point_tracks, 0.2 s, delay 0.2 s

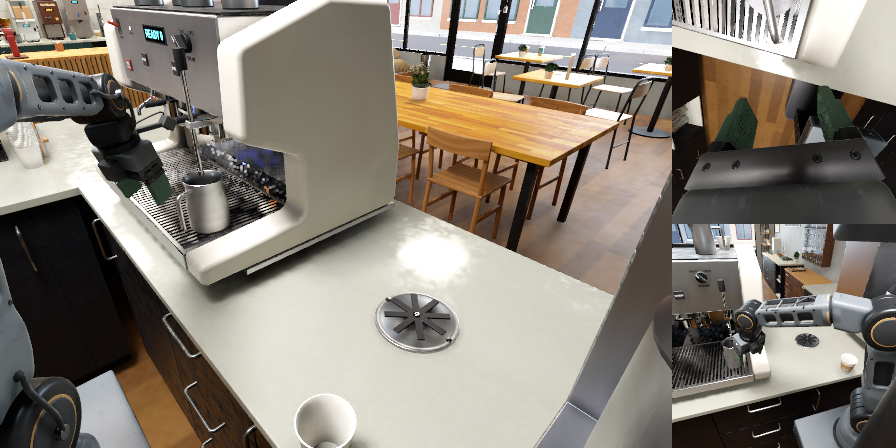R -362 -63 756, 12 72 69, 91 20 -36, 70. Camera 578, 0 -86 -50
0: (114.5, 135.4, 0.674)
1: (128.6, 186.1, 0.773)
2: (163.7, 193.9, 0.740)

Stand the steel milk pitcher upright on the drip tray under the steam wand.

0: (113.0, 134.2, 0.671)
1: (127.3, 185.4, 0.769)
2: (162.4, 193.2, 0.737)
